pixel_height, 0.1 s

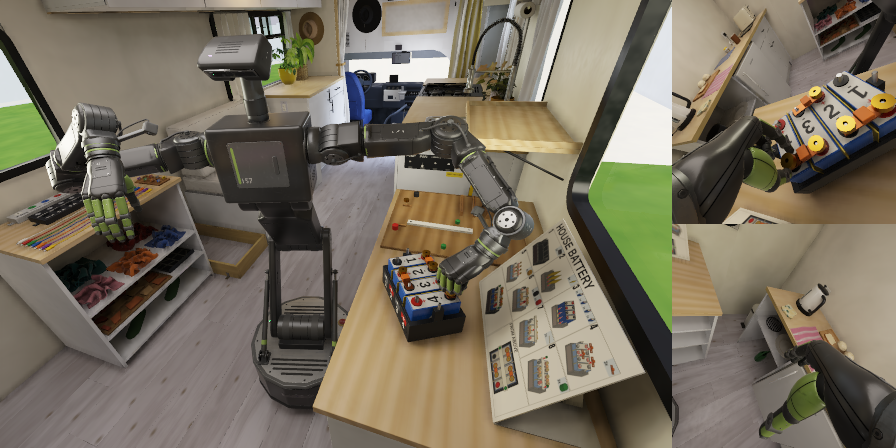R -478 344 568, -1 100 0, 32 0 -95, 96, tips 15 -12 123, 21 106 124, 4 106 125, -13 107 122, -28 104 102. L 255 590 548, 0 100 0, 99 0 17, 7, tips 7 -31 124, 25 -60 125, 7 -44 70, -10 -42 61, -21 -40 57. Base. Camera 726, -4 56 83, 100 7 0

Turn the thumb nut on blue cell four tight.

R132219382500500500500t500500500 L450288135500500500493t503483497i498515495m500500500r500500499l500500500 B500500500
